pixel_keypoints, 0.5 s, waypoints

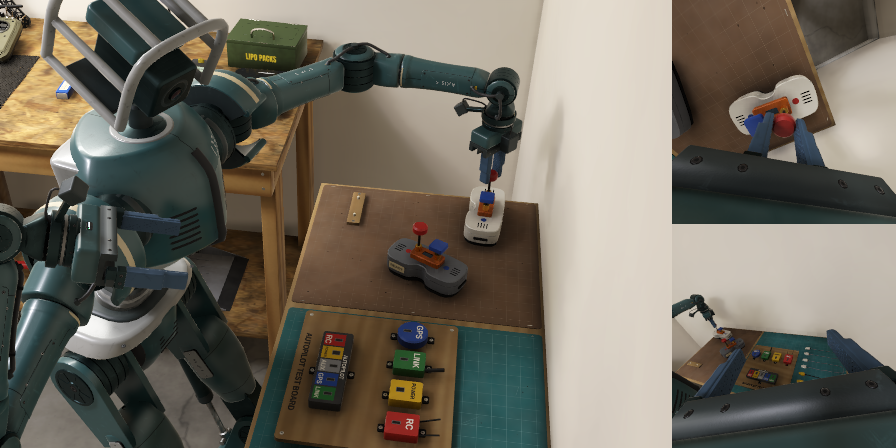R -205 36 1100, 94 12 33, 22 53 -82, 110. L 328 -106 1850, 0 79 61, 75 -40 53, 28. Base. Camera 1162, 1 -79 -61

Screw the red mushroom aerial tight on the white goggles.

L659353501661423498644429504 B500500500
